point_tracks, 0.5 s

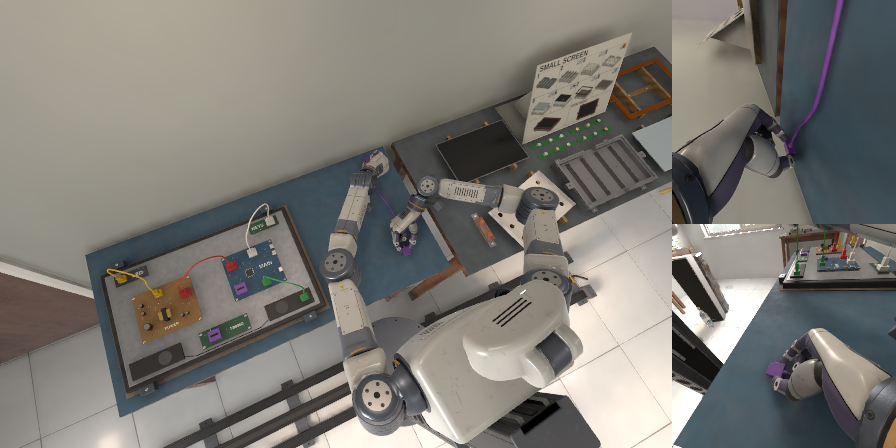R 238 79 1218, 18 86 48, -95 29 -15, 9, tips 16 30 124, 15 65 125, 7 43 70, -10 40 61, -21 40 56. L 128 -230 1331, -29 -43 86, -94 31 -16, 10, tips 15 -28 124, 15 -64 125, 7 -44 69, -10 -40 62, -21 -39 56. Base. Camera 1166, 4 -36 -93
0: (401.5, 215.5, 1.160)
1: (408.7, 244.8, 1.220)
2: (400.8, 247.4, 1.215)
3: (0.016, 0.030, 0.124)
4: (0.015, 0.065, 0.125)
5: (0.007, 0.043, 0.070)
6: (-0.010, 0.040, 0.061)
7: (-0.021, 0.040, 0.056)
10: (382.5, 171.1, 1.228)
11: (365.7, 162.5, 1.329)
12: (373.2, 160.2, 1.334)
13: (0.015, -0.028, 0.124)
14: (0.015, -0.064, 0.125)
15: (0.007, -0.044, 0.069)
16: (-0.010, -0.040, 0.062)
17: (-0.021, -0.039, 0.056)
base: (0.000, 0.000, 0.000)

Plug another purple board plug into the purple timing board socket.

0: (401.6, 214.6, 1.156)
1: (407.6, 244.5, 1.215)
2: (402.2, 246.3, 1.212)
3: (0.017, 0.048, 0.118)
4: (0.018, 0.048, 0.119)
5: (0.007, 0.043, 0.064)
6: (-0.009, 0.041, 0.057)
7: (-0.021, 0.040, 0.052)
10: (382.8, 170.2, 1.223)
11: (367.2, 161.3, 1.324)
12: (372.1, 159.7, 1.327)
13: (0.017, -0.048, 0.118)
14: (0.018, -0.046, 0.119)
15: (0.007, -0.044, 0.064)
16: (-0.010, -0.041, 0.057)
17: (-0.021, -0.040, 0.052)
